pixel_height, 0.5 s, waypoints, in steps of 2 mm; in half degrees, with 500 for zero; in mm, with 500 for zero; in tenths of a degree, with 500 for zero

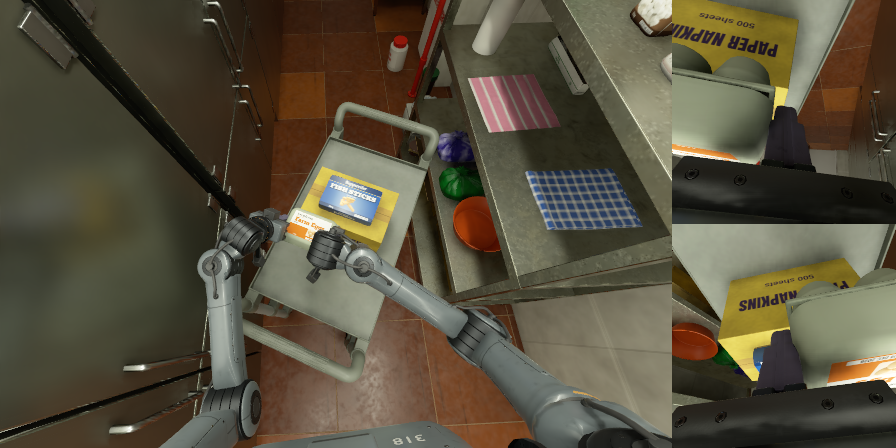R 5 716 229, 12 91 38, -93 -3 37, 0. L -154 713 295, 26 81 52, -91 3 41, 0. Base. Camera 1878, 0 93 37, 100 0 0

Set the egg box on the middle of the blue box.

R349224582500500502501 L301205583500500499501 B500500500
